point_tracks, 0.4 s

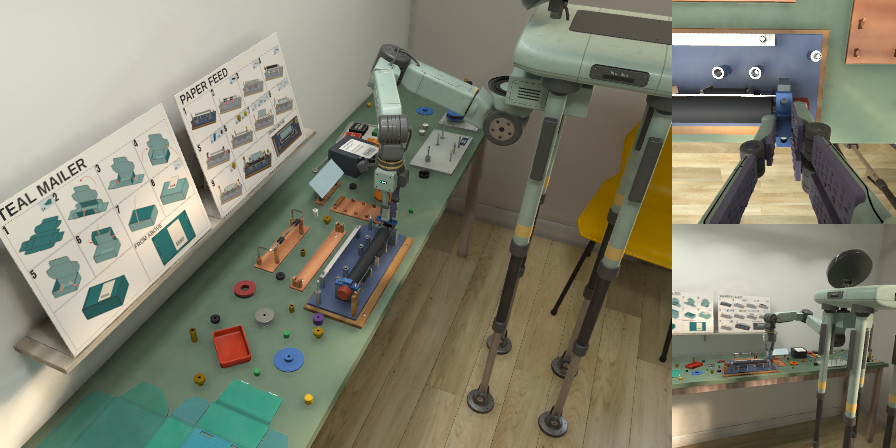R 135 -30 1573, 0 80 61, 43 -55 72, 13. Base. Camera 1826, 0 -80 -61
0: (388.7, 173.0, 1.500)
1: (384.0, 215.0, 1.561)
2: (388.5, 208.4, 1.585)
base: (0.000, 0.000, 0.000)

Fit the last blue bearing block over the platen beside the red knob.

0: (388.4, 176.3, 1.506)
1: (384.0, 217.6, 1.569)
2: (388.0, 211.8, 1.589)
